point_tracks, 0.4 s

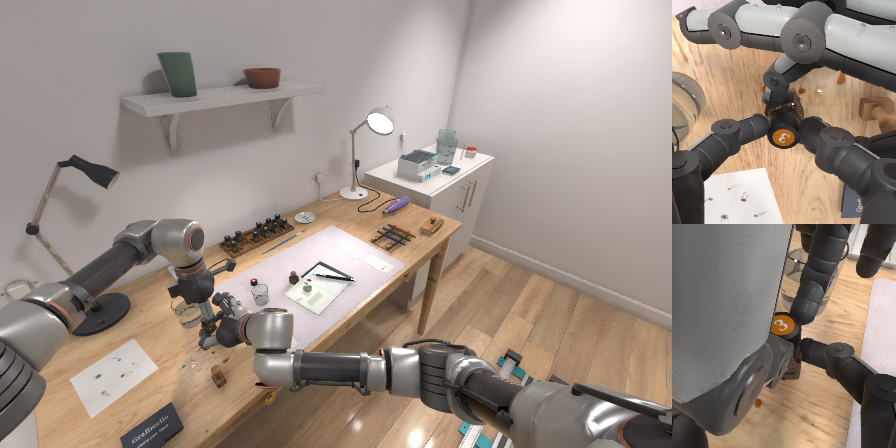R -312 252 717, -80 17 58, 39 -58 72, 17, tips 0 -19 144, 23 79 145, 0 15 145, -23 89 140. L -315 226 706, 0 85 53, 60 42 -68, 18, tips 0 18 143, 23 -79 145, 0 -17 145, -23 -83 143. Base. Camera 1423, 0 -85 -53
0: (238.8, 326.1, 0.648)
1: (204.2, 330.8, 0.704)
2: (214.7, 318.5, 0.731)
3: (0.000, -0.019, 0.144)
4: (0.023, 0.079, 0.145)
5: (0.000, 0.015, 0.145)
6: (-0.023, 0.089, 0.140)
10: (193.6, 278.9, 0.643)
11: (208.6, 320.5, 0.694)
12: (204.0, 310.6, 0.719)
13: (0.000, 0.018, 0.143)
14: (0.023, -0.079, 0.145)
15: (0.000, -0.017, 0.145)
16: (-0.023, -0.083, 0.143)
base: (0.000, 0.000, 0.000)

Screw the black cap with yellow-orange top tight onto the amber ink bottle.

0: (239.2, 325.9, 0.649)
1: (206.7, 328.2, 0.710)
2: (212.9, 320.8, 0.725)
3: (0.000, 0.011, 0.127)
5: (0.000, -0.029, 0.114)
10: (193.3, 279.2, 0.643)
11: (208.7, 321.5, 0.692)
12: (203.4, 310.2, 0.721)
13: (0.000, 0.020, 0.143)
14: (0.023, -0.082, 0.143)
15: (0.000, -0.020, 0.145)
16: (-0.023, -0.087, 0.141)
